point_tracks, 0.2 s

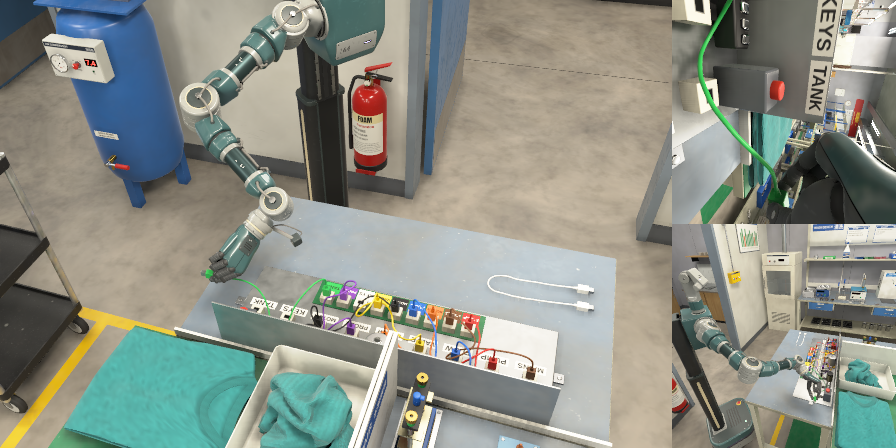R -285 118 1494, -77 43 47, -7 68 -73, 2, tips 16 35 124, 16 59 126, 7 44 67, -10 42 59, -22 41 54. Base. Camera 2003, -5 -73 -68
0: (250.1, 252.2, 1.437)
1: (215.3, 269.5, 1.502)
2: (213.3, 276.3, 1.486)
3: (0.016, 0.035, 0.124)
4: (0.016, 0.059, 0.126)
5: (0.007, 0.044, 0.067)
6: (-0.010, 0.042, 0.059)
7: (-0.022, 0.041, 0.054)
base: (0.000, 0.000, 0.000)

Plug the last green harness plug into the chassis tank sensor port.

0: (247.5, 249.9, 1.421)
1: (220.1, 270.7, 1.498)
2: (217.7, 276.8, 1.484)
3: (0.017, 0.049, 0.119)
4: (0.018, 0.045, 0.120)
5: (0.007, 0.045, 0.065)
6: (-0.010, 0.043, 0.057)
7: (-0.022, 0.042, 0.052)
